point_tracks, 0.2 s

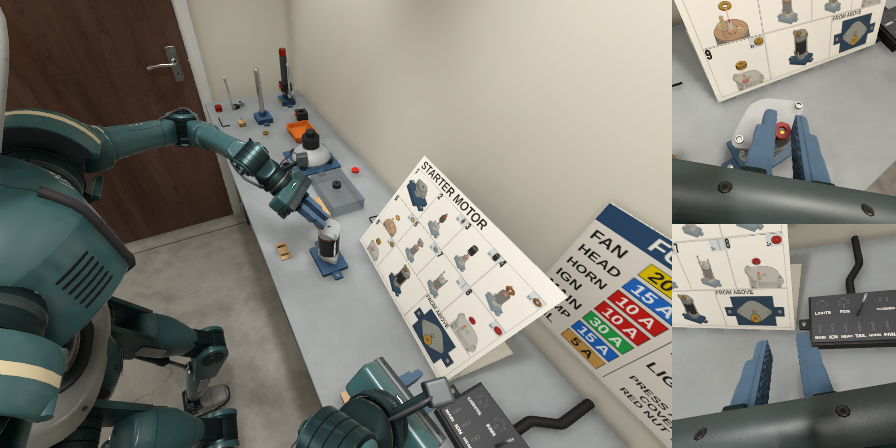R 126 239 438, 61 14 78, 58 60 -55, 24. L -34 -11 721, 71 63 32, -30 68 -67, 15. Base. Camera 673, 3 -70 -71
0: (382.0, 417.8, 0.344)
1: (411.0, 374.0, 0.450)
2: (433.4, 401.3, 0.426)
10: (282.2, 185.2, 0.683)
11: (318.2, 223.6, 0.709)
12: (323.1, 213.7, 0.733)
base: (0.000, 0.000, 0.000)

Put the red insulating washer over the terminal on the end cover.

10: (282.2, 186.8, 0.685)
11: (318.3, 224.7, 0.712)
12: (322.8, 215.5, 0.734)
